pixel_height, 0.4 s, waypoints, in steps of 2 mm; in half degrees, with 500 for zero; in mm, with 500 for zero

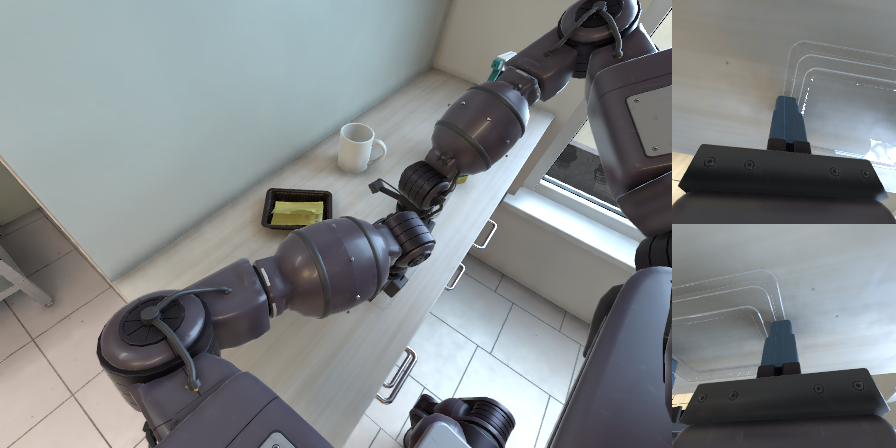R 191 563 429, 0 100 1, 62 -1 78, 0. L 101 560 308, -24 97 2, 64 14 75, 0. Camera 1441, 6 76 64, 100 -8 0

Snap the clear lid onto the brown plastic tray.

R401237448499501501501 L366282450502501498500
